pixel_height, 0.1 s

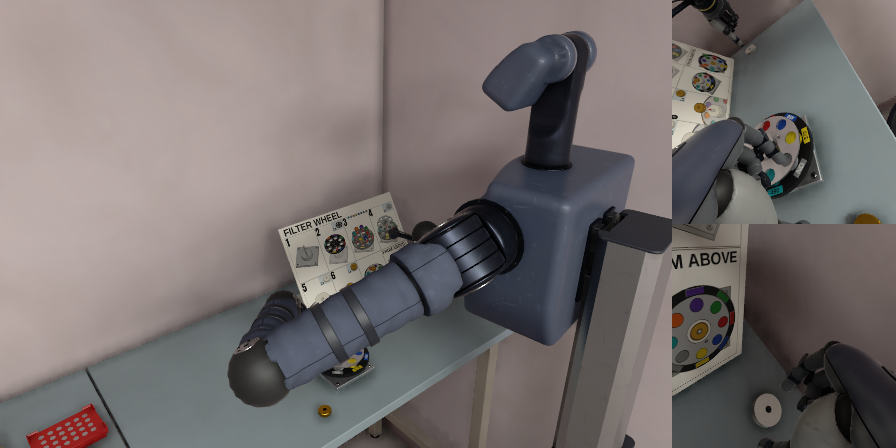R 262 826 1366, 0 100 -1, 51 1 86, 32, tips 15 15 124, 15 79 125, 6 43 74, -10 40 66, -21 39 59. L -44 792 956, 0 100 0, -63 0 -77, 40, tips 15 -9 124, 15 -84 125, 7 -44 74, -10 -40 66, -22 -40 58. Camera 891, -1 42 91, 100 3 0

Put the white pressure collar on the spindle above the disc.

R434283040500519500500i500500500m500500499r500500499l499500500 L319372097500459500501t500500500i500500500m500500500r500500500l500500501
